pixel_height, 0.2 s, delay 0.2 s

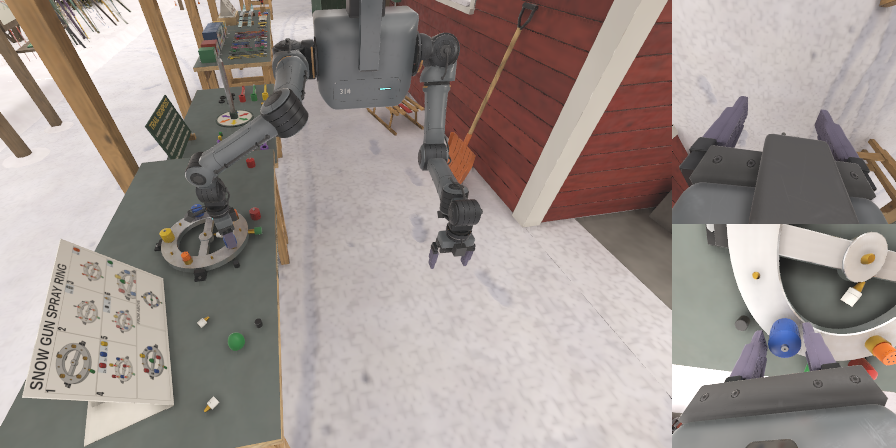R -387 765 745, 0 100 0, -50 0 86, 49. L 332 784 643, 0 100 0, -100 0 -8, 94. Base. Camera 832, -2 69 73, 100 3 0

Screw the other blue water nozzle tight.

R229238067500393500500 L447261048
